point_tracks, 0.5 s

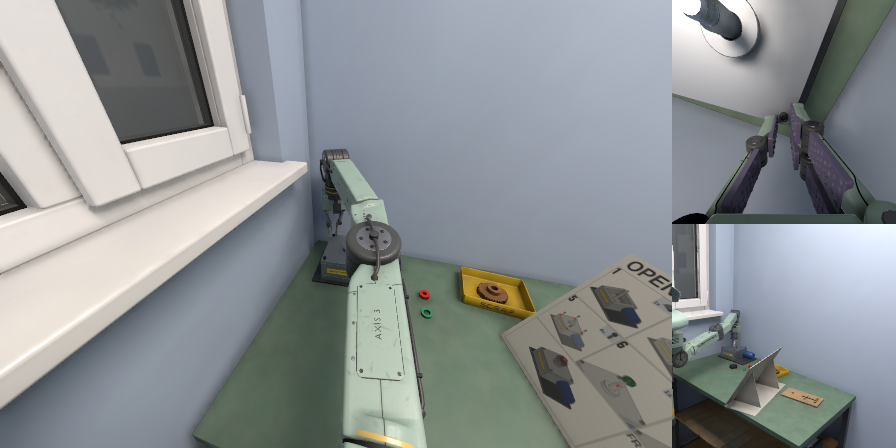R -8 23 809, -2 84 53, -100 3 -9, 13. Base. Camera 537, 0 -86 -51
0: (333.5, 198.6, 0.745)
1: (337.6, 229.3, 0.811)
2: (328.1, 229.6, 0.808)
base: (0.000, 0.000, 0.000)

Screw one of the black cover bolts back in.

0: (333.6, 198.5, 0.746)
1: (336.8, 229.5, 0.810)
2: (329.1, 229.4, 0.809)
